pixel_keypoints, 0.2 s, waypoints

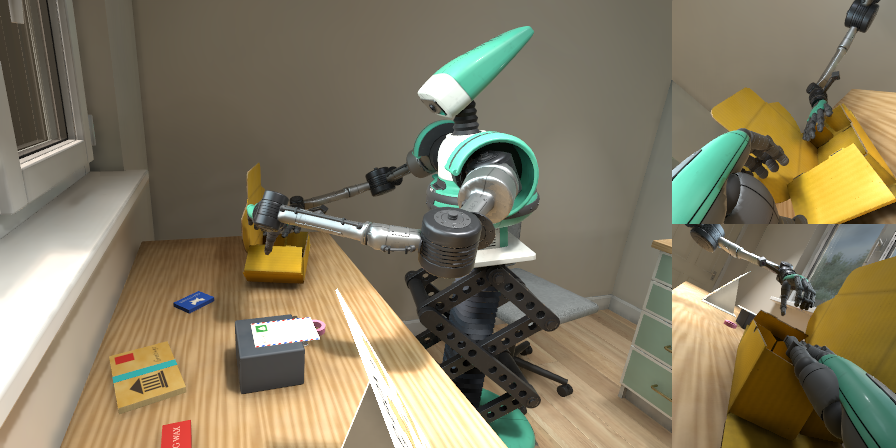R -145 86 1290, 0 94 -35, -21 -34 -92, 28, tips 54 104 74, 27 142 99, 4 153 102, -17 145 98, -40 124 84. L -164 35 992, -23 69 69, 11 72 -68, 58, tips 15 -12 124, 21 -85 126, 4 -85 125, -12 -84 121, -28 -85 109. Base. Camera 495, 5 -95 -31

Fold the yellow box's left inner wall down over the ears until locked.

R454493503458549506451542500t501499500i500502497m500500500r499500499l499495506 L437477502428542511430508502t500500500i500501500m500502500r500500500l500500500 B500500500
